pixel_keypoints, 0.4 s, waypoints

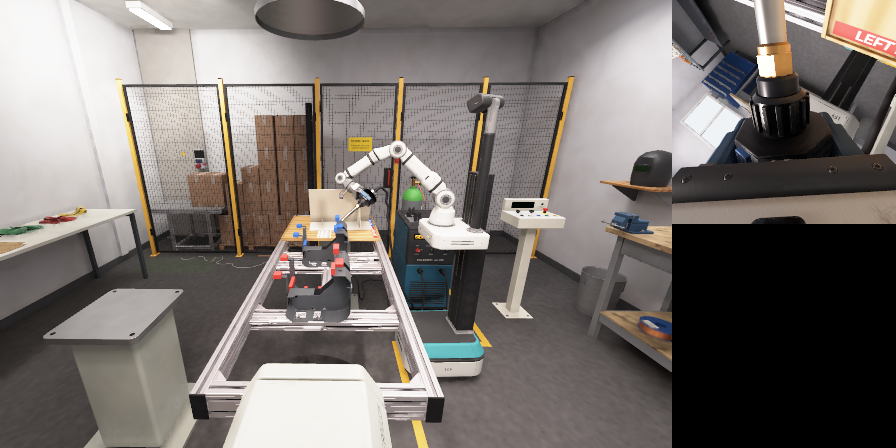R 194 -134 1674, 70 65 -29, 5 35 93, 78. Base. Camera 638, 0 -96 -30

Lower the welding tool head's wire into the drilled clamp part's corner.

R508467498524481511522489500 B500500500
